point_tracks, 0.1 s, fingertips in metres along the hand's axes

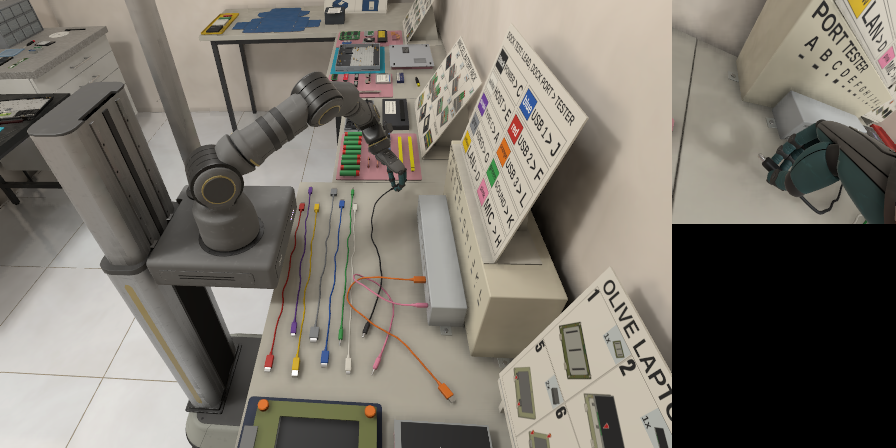R 176 -114 1190, 10 71 69, 61 51 -61, 6, tips 13 30 104, 19 49 105, 5 49 105. Base. Camera 776, -5 -74 -67
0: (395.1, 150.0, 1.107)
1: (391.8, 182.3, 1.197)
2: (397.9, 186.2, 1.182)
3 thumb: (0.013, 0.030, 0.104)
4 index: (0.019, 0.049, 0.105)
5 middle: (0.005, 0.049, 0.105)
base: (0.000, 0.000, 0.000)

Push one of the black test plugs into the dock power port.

0: (394.8, 152.3, 1.096)
1: (392.9, 185.2, 1.185)
2: (396.7, 188.8, 1.171)
3 thumb: (0.015, 0.049, 0.097)
4 index: (0.018, 0.038, 0.101)
5 middle: (0.004, 0.040, 0.101)
